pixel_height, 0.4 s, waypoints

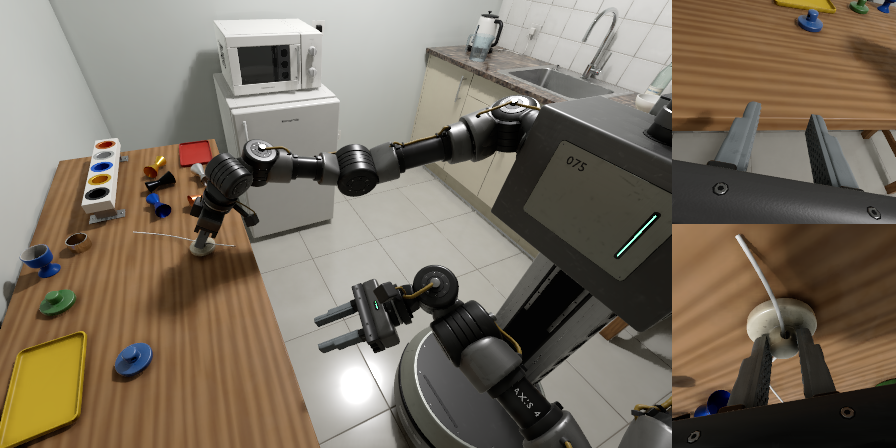R -301 561 551, -47 88 -3, 5 -1 -100, 23. L 6 519 287, -90 41 -17, -19 0 98, 40. Camera 595, 3 67 74, 100 -5 0

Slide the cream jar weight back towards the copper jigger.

R200237034500500500494 L323332077500500500500
